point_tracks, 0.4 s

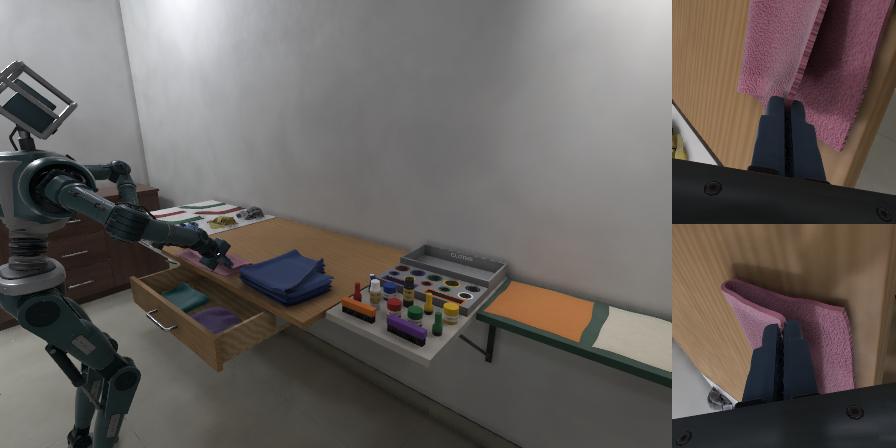R -416 158 1370, 29 51 81, -48 81 -34, 3. L -703 96 1603, 64 44 63, -41 89 -21, 2. Base. Camera 1403, -1 -96 -29
0: (210.5, 249.6, 1.273)
1: (229.9, 260.9, 1.374)
2: (226.4, 265.9, 1.366)
10: (155.5, 232.9, 1.527)
11: (179.6, 246.2, 1.600)
12: (182.0, 241.8, 1.605)
base: (0.000, 0.000, 0.000)

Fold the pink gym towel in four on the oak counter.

0: (206.0, 254.8, 1.264)
1: (225.9, 265.7, 1.366)
2: (222.2, 271.1, 1.358)
10: (151.6, 237.0, 1.522)
11: (175.9, 250.2, 1.595)
12: (178.4, 245.7, 1.599)
